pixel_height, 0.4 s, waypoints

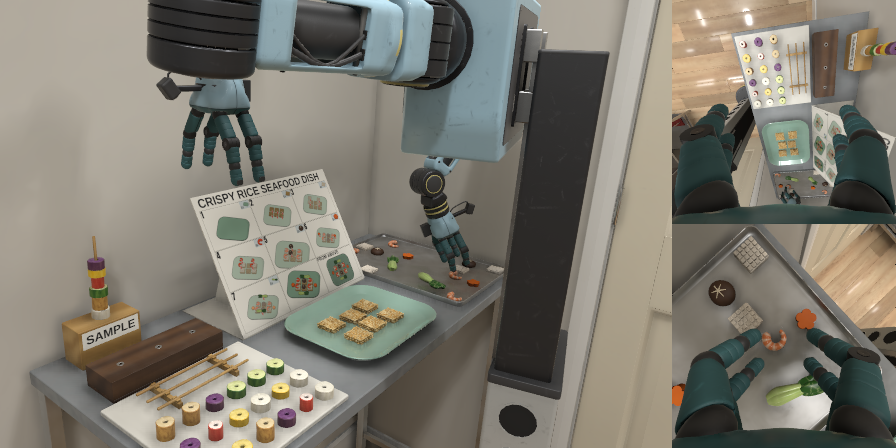R 322 499 1321, 41 91 6, 16 -1 -99, 46, tips 19 -31 131, 19 31 131, -19 31 131, -19 -31 131. L -161 170 797, 0 100 0, -70 0 71, 112, tips 19 66 131, 19 -66 131, -19 -66 131, -19 66 131. Base. Camera 560, 1 30 95, 100 -4 0

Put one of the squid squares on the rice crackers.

R463253052501425500500t500500500i500500500m500500500r500499500 L220166390 B500500500
